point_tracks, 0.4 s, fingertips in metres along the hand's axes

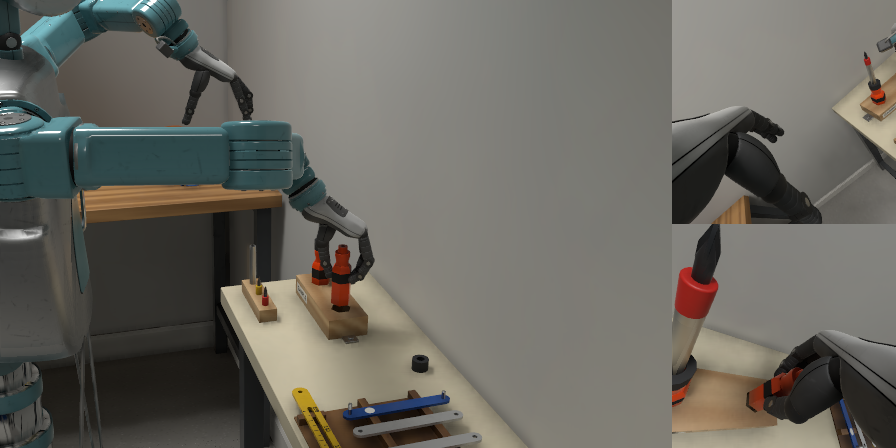R 11 81 1461, -4 93 36, 98 11 -17, 25, tips 15 25 124, 21 66 125, 4 66 125. L -227 -205 1654, -3 93 36, -94 9 -32, 96, tips 15 12 123, 21 -106 124, 4 -106 125. Base. Camera 705, 3 -93 -36
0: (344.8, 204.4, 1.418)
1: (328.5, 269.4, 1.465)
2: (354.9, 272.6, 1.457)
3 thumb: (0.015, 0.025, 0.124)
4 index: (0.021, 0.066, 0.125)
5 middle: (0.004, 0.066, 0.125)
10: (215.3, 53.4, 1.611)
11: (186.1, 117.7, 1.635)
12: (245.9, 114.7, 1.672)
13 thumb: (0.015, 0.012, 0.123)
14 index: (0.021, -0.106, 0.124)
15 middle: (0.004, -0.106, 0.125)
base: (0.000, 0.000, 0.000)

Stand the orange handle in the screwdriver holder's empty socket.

0: (344.7, 204.3, 1.417)
1: (332.8, 269.9, 1.463)
2: (350.6, 272.0, 1.458)
3 thumb: (0.015, 0.030, 0.123)
4 index: (0.021, 0.063, 0.124)
5 middle: (0.004, 0.064, 0.124)
10: (215.3, 53.3, 1.611)
11: (186.0, 117.7, 1.635)
12: (245.8, 114.7, 1.672)
